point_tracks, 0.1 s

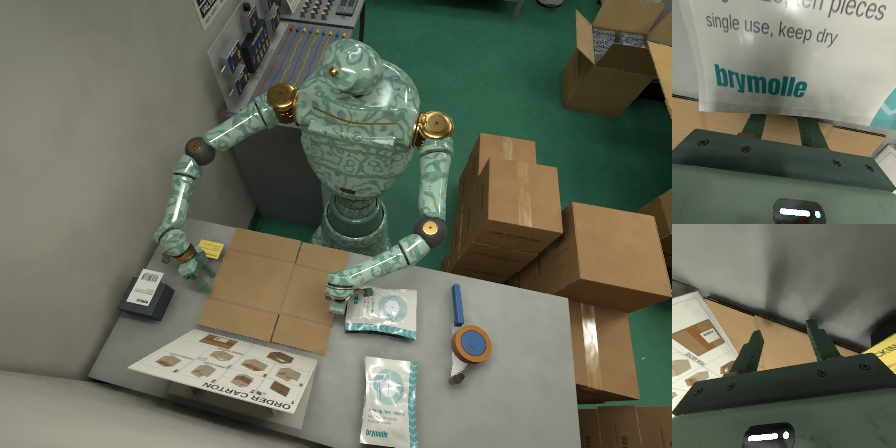R -434 197 1178, 38 74 56, -9 -57 82, 60. L 14 270 1149, 1 49 87, -23 85 -47, 40. Base. Camera 1148, -2 -49 -87
0: (187.1, 256.2, 1.112)
1: (206.0, 288.7, 1.145)
2: (211.1, 272.2, 1.211)
10: (339.2, 292.6, 1.044)
11: (337.1, 312.4, 1.135)
12: (341.2, 295.1, 1.163)
base: (0.000, 0.000, 0.000)

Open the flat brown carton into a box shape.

0: (192.2, 257.4, 1.108)
1: (211.4, 289.9, 1.141)
2: (216.4, 273.3, 1.206)
10: (338.7, 292.6, 1.047)
11: (336.2, 312.2, 1.138)
12: (340.3, 294.9, 1.166)
